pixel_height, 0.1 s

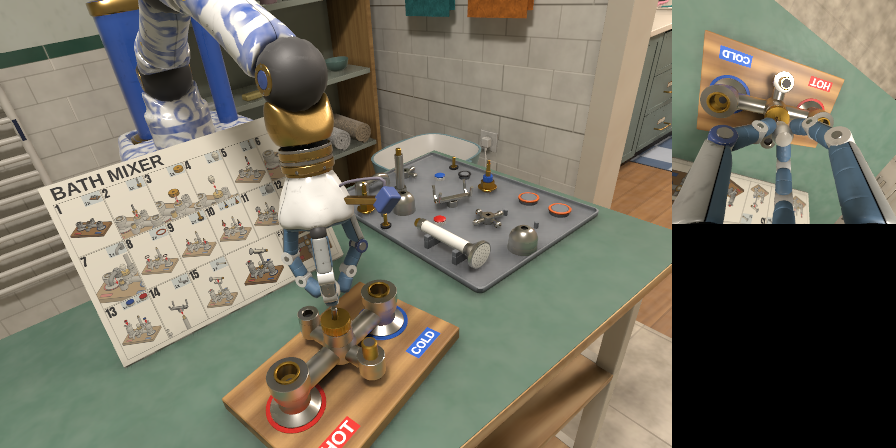R -53 343 411, 2 98 -20, -82 -9 -56, 20, tips 0 -19 146, 14 8 146, -17 9 146. Base. Camera 498, -7 52 85, 99 13 0

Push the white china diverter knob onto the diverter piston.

R330292148500500501485t500506498i492496496m509494496 B500500500
